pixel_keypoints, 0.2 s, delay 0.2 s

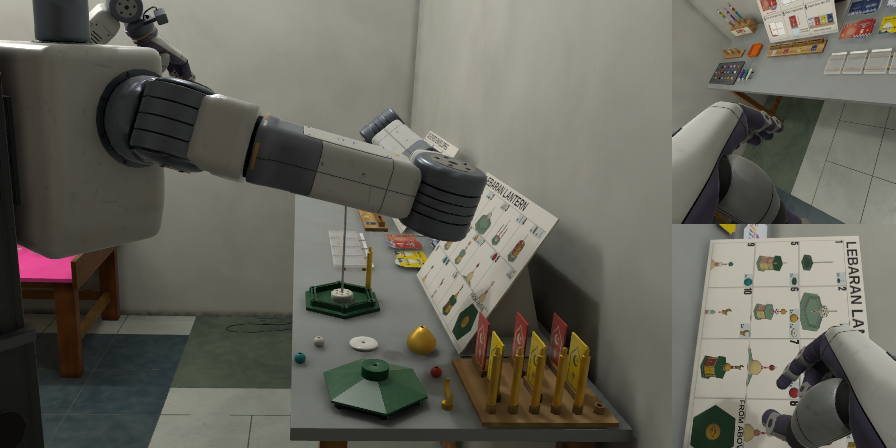R 192 9 1222, 34 94 3, 48 -20 85, 12, tips 16 28 124, 15 66 126, 6 43 74, -10 40 66, -21 39 59. L -377 -296 1472, -4 96 27, -63 18 -75, 96, tips 15 12 123, 21 -106 124, 4 -106 125, -13 -107 122, -28 -104 102. Base. Camera 528, 4 -96 -27

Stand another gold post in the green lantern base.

R616432419638529428638523432t500500500i500500500m500500499r500500500l500500500 L335226500315308500356306500 B500500500
